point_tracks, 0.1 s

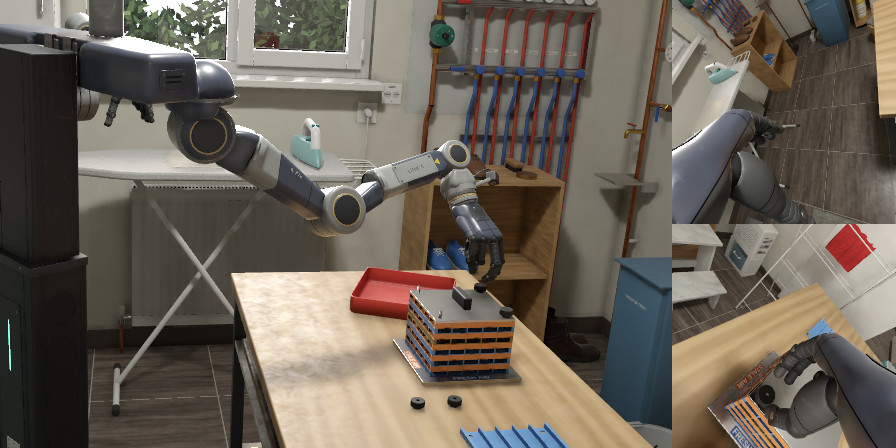R 294 96 1807, -7 96 27, 54 26 -80, 32, tips 15 23 125, 24 70 126, 6 70 126, -10 40 66, -22 39 60. L -489 -248 2116, -6 96 28, -67 16 -72, 96, tips 15 12 123, 21 -106 124, 4 -106 125, -13 -107 122, -28 -104 102. Base. Camera 746, 6 -96 -28
0: (486.6, 213.5, 1.774)
1: (471.5, 266.7, 1.827)
2: (488.7, 274.5, 1.786)
3: (0.015, 0.023, 0.125)
4: (0.024, 0.070, 0.126)
5: (0.006, 0.070, 0.126)
6: (-0.010, 0.040, 0.066)
7: (-0.022, 0.039, 0.060)
10: (128.6, 67.7, 2.083)
11: (107.8, 120.6, 2.074)
12: (148.7, 116.8, 2.158)
13: (0.015, 0.012, 0.123)
14: (0.021, -0.106, 0.124)
15: (0.004, -0.106, 0.125)
16: (-0.013, -0.107, 0.122)
17: (-0.028, -0.104, 0.102)
base: (0.000, 0.000, 0.000)

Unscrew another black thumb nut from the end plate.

0: (487.0, 215.4, 1.778)
1: (471.9, 268.2, 1.832)
2: (488.8, 276.2, 1.790)
5: (0.006, 0.071, 0.126)
6: (-0.010, 0.040, 0.065)
10: (128.3, 67.6, 2.082)
11: (107.5, 120.6, 2.073)
12: (148.5, 116.7, 2.157)
